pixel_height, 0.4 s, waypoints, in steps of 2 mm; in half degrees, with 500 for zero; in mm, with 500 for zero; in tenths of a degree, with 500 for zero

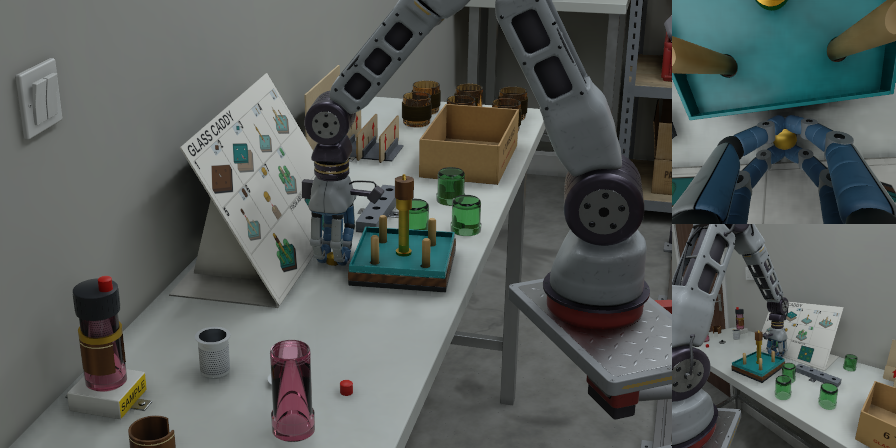R -21 837 1770, 0 100 0, -30 0 -95, 0, tips 19 -4 146, 18 8 146, -18 6 147, -18 -5 147. Base. Camera 1672, -1 40 92, 100 2 0

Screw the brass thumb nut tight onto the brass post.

R333242429500492500500t500506496i500490495m500488494r500512494 B500500500
